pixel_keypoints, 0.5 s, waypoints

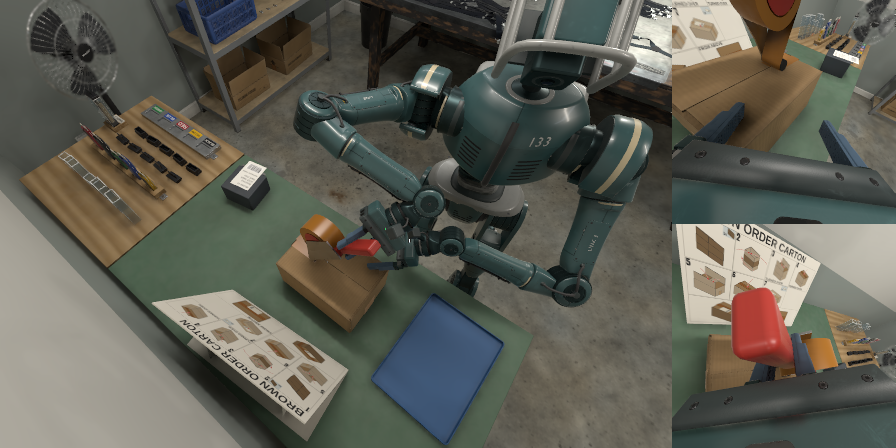R 24 57 748, -80 50 33, -59 -74 -33, 22. L 108 67 935, -90 11 43, 16 -82 55, 105. Base. Camera 1830, -3 -52 -85

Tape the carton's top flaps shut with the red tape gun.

R582529478538573477532564487 L578534508539511510535569516 B500500500
